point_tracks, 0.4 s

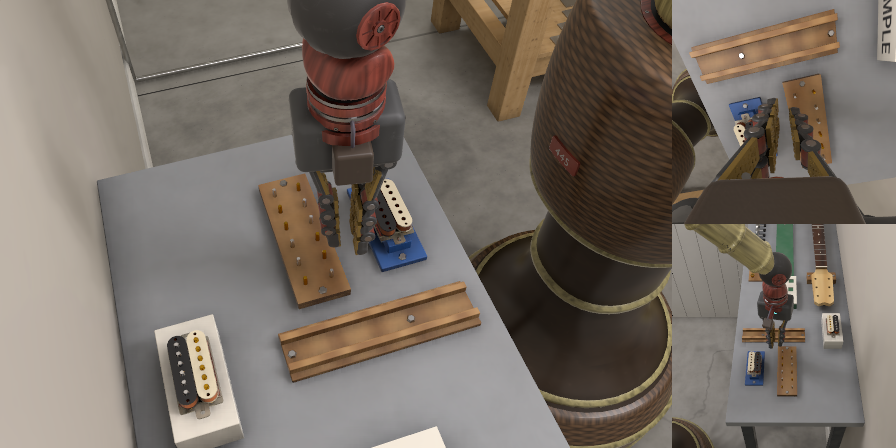R 10 5 694, 1 59 81, -99 11 -7, 13. Camera 644, 0 -60 -80
0: (345.3, 148.9, 0.597)
1: (360.9, 225.7, 0.695)
2: (329.2, 229.4, 0.693)

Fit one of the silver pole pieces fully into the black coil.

0: (331.3, 184.8, 0.613)
1: (347.8, 256.7, 0.710)
2: (316.5, 258.4, 0.709)
